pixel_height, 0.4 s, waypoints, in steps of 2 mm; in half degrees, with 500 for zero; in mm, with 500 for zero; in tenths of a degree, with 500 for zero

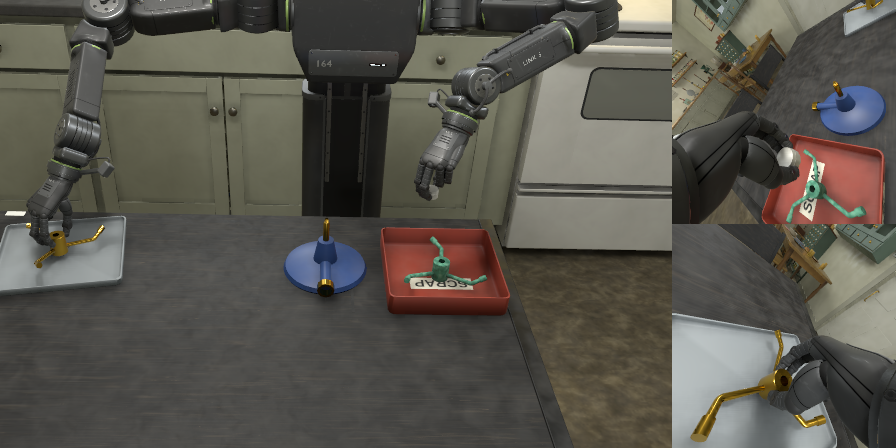R -512 809 1122, 0 100 0, -54 0 -84, 24, tips 13 22 104, 20 58 105, 5 59 105, -8 36 48, -18 34 43. L 198 671 1113, 0 100 0, 61 0 79, 20, tips 12 -23 104, 20 -56 105, 5 -57 106, -9 -36 47, -18 -35 43. Base. Camera 1608, 2 56 83, 100 -4 0

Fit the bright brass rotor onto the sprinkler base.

R081214427500487500485t502520494i499490498m500489496r500501499l500501500 L430188469500500500485t500491498i499503499m500507498r500500500l500500500 B500500500
